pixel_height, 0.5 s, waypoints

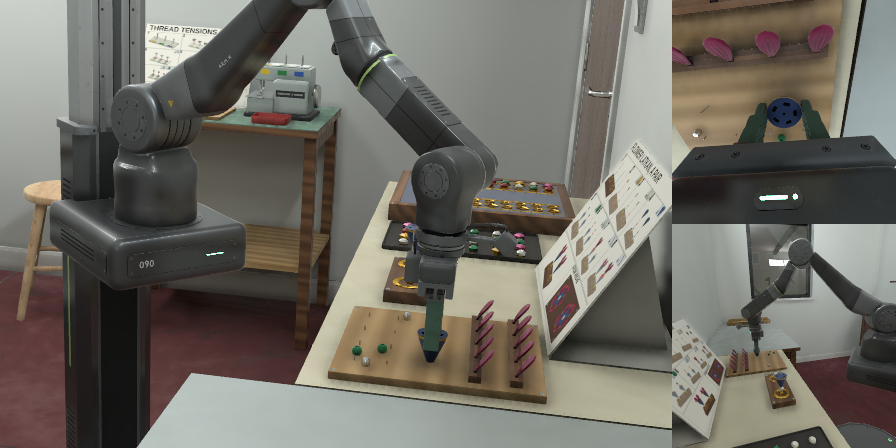R 162 498 1238, 0 100 0, -16 0 -99, 42. Base. Camera 538, 2 27 96, 100 -6 0

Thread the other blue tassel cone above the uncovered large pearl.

R433311070500500500492 B500500500
